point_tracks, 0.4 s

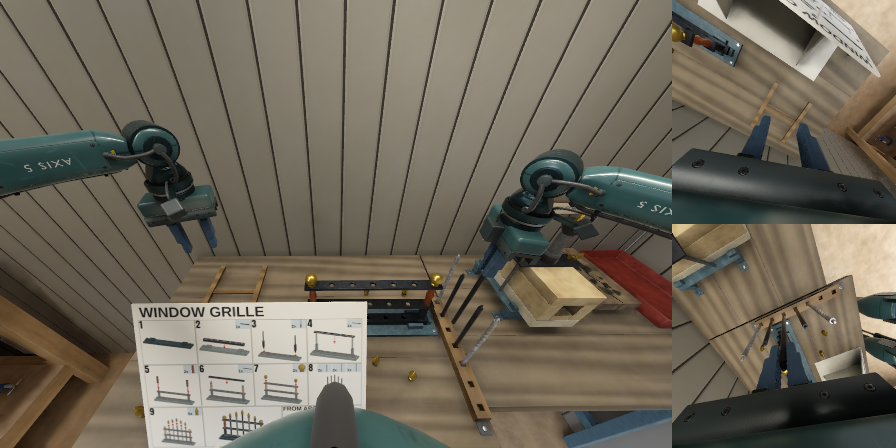R 312 91 460, -4 80 60, -18 59 -79, 9. L -287 42 474, 0 80 60, -95 19 -25, 38. Base. Camera 619, 0 -80 -60
0: (518.3, 220.2, 0.387)
1: (484.8, 262.1, 0.471)
2: (489.8, 272.7, 0.448)
10: (174.9, 192.7, 0.402)
11: (184.1, 245.7, 0.467)
12: (214.2, 239.8, 0.481)
base: (0.000, 0.000, 0.000)

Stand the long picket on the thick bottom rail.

0: (536.9, 169.9, 0.321)
1: (495.6, 230.7, 0.401)
2: (501.1, 238.1, 0.385)
10: (174.2, 192.7, 0.402)
11: (187.7, 251.7, 0.452)
12: (209.2, 234.3, 0.496)
